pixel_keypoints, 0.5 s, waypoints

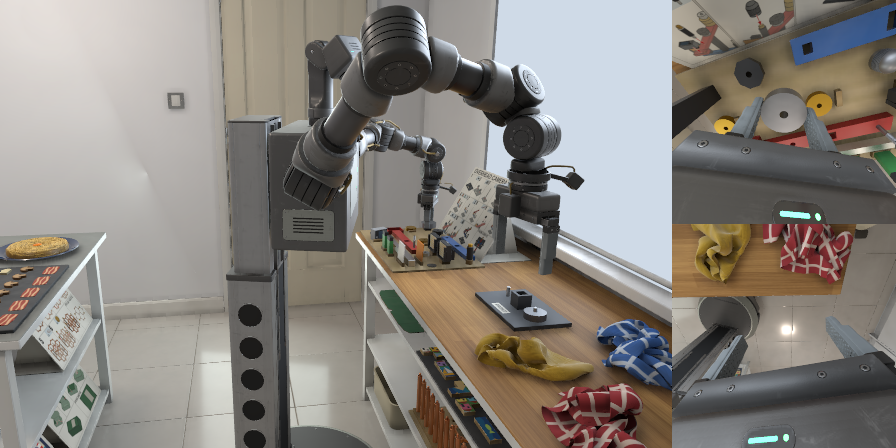R 323 57 981, 0 97 26, 38 24 -89, 110. L 358 -4 2170, 0 96 27, -35 25 -90, 57. Base. Camera 629, 0 -97 -26

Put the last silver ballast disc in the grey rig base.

R689447500659532500709565500 L624445406621499409624492406 B500500500
